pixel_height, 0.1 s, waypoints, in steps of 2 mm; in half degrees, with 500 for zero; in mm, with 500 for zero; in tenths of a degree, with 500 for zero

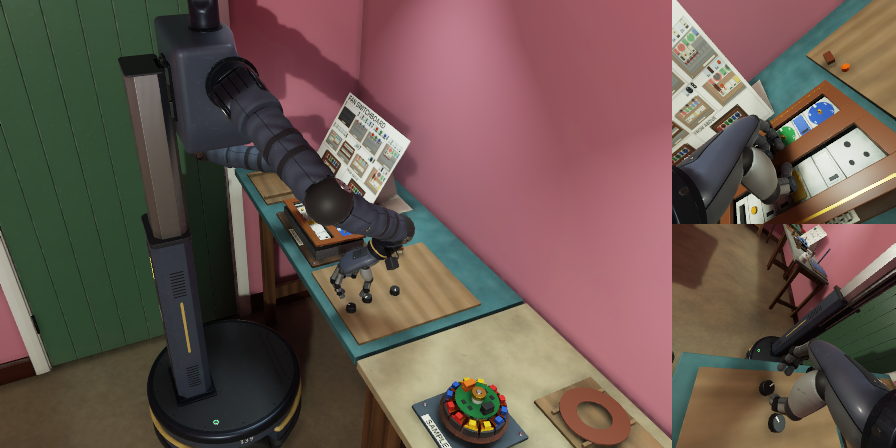R 72 983 1107, 0 100 0, -100 0 5, 36, tips 15 21 124, 23 72 126, 6 72 125, -10 40 66, -21 39 60. L -7 1002 1463, -5 100 -8, -91 -8 -40, 12, tips 17 -28 107, 18 -64 108, 6 -45 63, -10 -42 56, -22 -42 51. Base. Camera 1853, 2 57 82, 100 -3 0

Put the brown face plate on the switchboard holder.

R351292435500499500500t500500500i500500500m500501500r500500500l500500500 L323220425500500501488t500493496i501509496m500501500r500501501l500500500 B500500500
